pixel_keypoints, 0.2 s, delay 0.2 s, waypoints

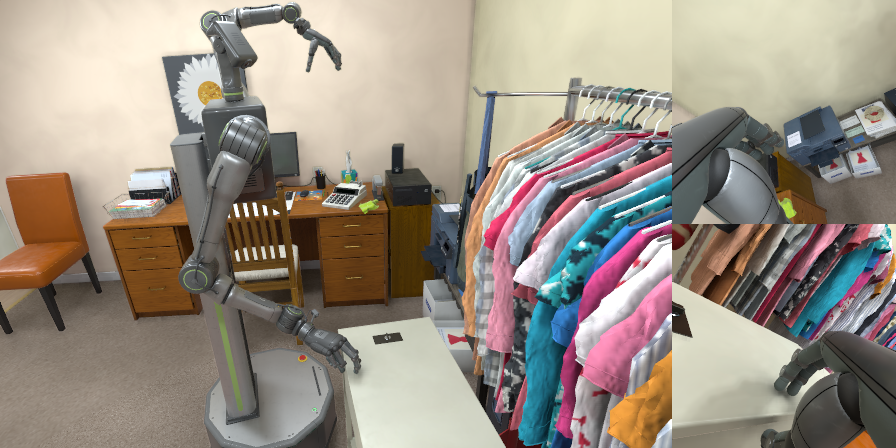R 40 462 1222, 49 87 9, 69 -32 -65, 48, tips 18 24 148, 28 87 149, 8 92 150, -12 48 79, -26 46 71. L -55 -683 1661, 6 92 40, -97 15 -20, 114, tips 18 13 147, 25 -124 148, 5 -124 149, -15 -125 145, -33 -123 122. Camera 1637, -6 -92 -40

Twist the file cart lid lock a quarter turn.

R495649486504697490518696498t500502500i500496499m500495500r500500499l501500500 L485221500472268500501265500
